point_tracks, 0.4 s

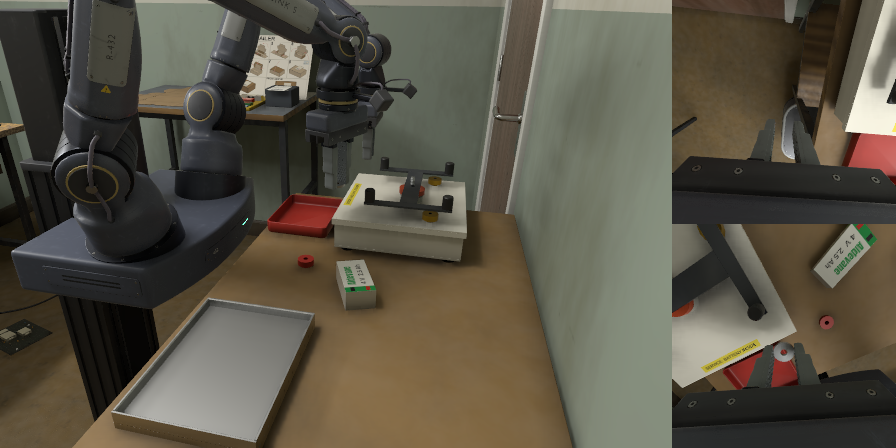R 2 -77 804, -1 91 42, -59 34 -73, 25. L 76 -168 1095, -1 90 43, -23 41 -88, 22. Base. Camera 1254, 1 -90 -43
0: (337.0, 107.4, 0.753)
1: (343.7, 174.6, 0.820)
2: (328.4, 181.5, 0.788)
10: (369.4, 99.1, 1.044)
11: (365.8, 153.8, 1.077)
12: (368.8, 148.9, 1.114)
base: (0.000, 0.000, 0.000)

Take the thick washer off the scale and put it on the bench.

0: (289.3, 144.6, 0.741)
1: (296.4, 212.4, 0.798)
2: (286.8, 215.5, 0.786)
10: (369.4, 99.1, 1.044)
11: (365.8, 153.8, 1.077)
12: (368.7, 148.9, 1.114)
base: (0.000, 0.000, -0.001)
